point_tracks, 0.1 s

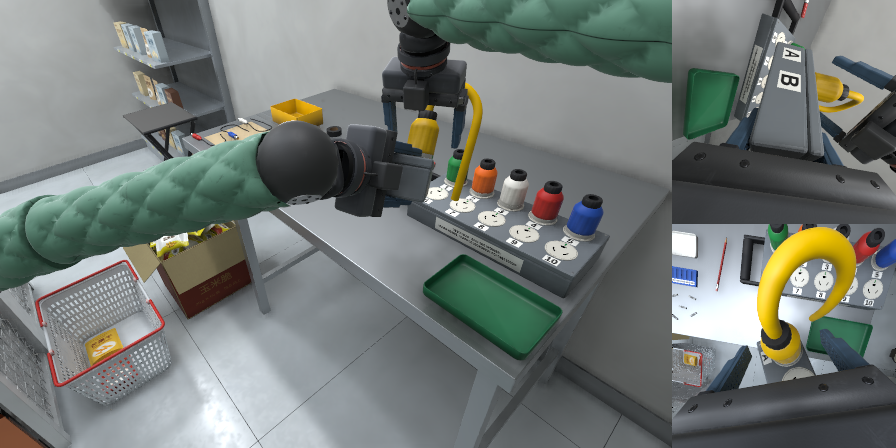R 145 -149 609, 18 62 76, 89 23 -40, 96. L 105 -71 542, 70 -3 71, 17 -97 -20, 62. Camera 1382, -6 -80 -60
0: (422.4, 65.1, 0.517)
1: (389.2, 129.1, 0.632)
2: (458.0, 138.5, 0.586)
10: (351.7, 169.0, 0.457)
11: (411.8, 147.6, 0.534)
12: (400.6, 202.3, 0.550)

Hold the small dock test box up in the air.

0: (425.4, 55.7, 0.509)
1: (384.9, 129.9, 0.609)
2: (456.9, 138.7, 0.567)
10: (351.1, 169.3, 0.456)
11: (410.9, 149.8, 0.533)
12: (401.2, 198.3, 0.549)
